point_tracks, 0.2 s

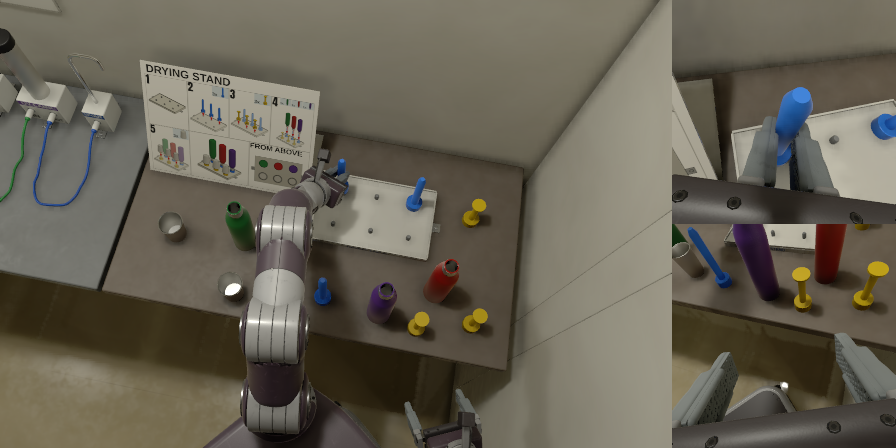R 194 354 1160, -19 -43 88, 97 -21 11, 94. L 10 -118 1421, 40 -35 85, 84 51 -19, 17. Base. Camera 2193, 2 -37 -93
0: (456.5, 450.9, 1.053)
1: (405.9, 410.9, 1.154)
2: (461.5, 396.9, 1.166)
10: (317.6, 189.1, 1.320)
11: (345.5, 177.9, 1.418)
12: (332.5, 170.2, 1.425)
base: (0.000, 0.000, 0.000)

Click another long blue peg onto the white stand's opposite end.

0: (456.3, 450.9, 1.053)
1: (405.8, 410.9, 1.154)
2: (461.4, 396.9, 1.166)
10: (317.7, 191.5, 1.329)
11: (342.4, 178.3, 1.429)
12: (335.4, 174.2, 1.432)
